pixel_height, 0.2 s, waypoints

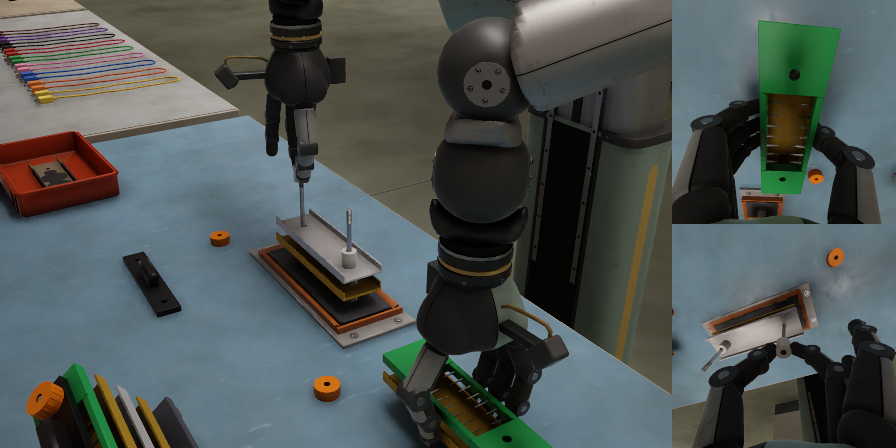R -49 342 858, 0 100 -1, -25 1 97, 12, tips 0 -16 144, 23 78 145, 0 13 146, -23 78 145. L 107 450 520, 0 100 0, -87 -1 -49, 46, tips 0 34 145, 23 -29 146, 0 -29 146, -23 -29 146. Base. Camera 488, -1 45 90, 100 1 0

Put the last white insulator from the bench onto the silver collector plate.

R300180123500500500488t500507497i500500500m500488496r500500500 L461411038500499500486t500476494i500512497m500512497r500513496 B500500500
